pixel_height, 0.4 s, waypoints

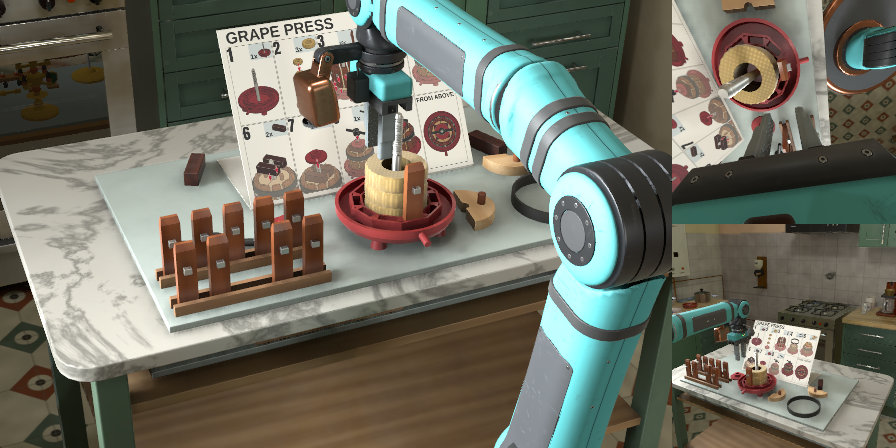R 67 731 1431, 0 100 0, 39 0 -92, 32. Camera 914, 0 52 86, 100 -1 0

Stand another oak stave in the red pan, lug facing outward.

R296165160500500501500
